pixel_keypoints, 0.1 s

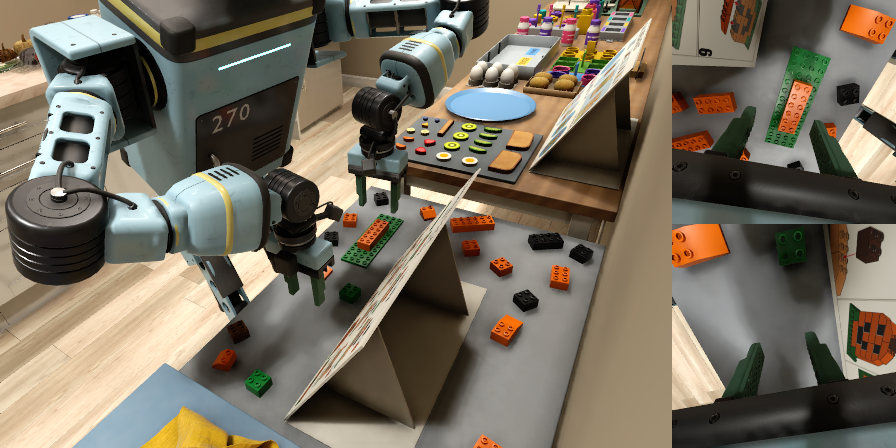R -54 124 823, 9 81 58, 83 27 -50, 48. L 90 -45 961, 7 81 59, -88 -22 41, 62. Base. Camera 652, -8 -81 -58

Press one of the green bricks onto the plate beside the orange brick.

R440558440435626446466648443 L525427463512496466543511465
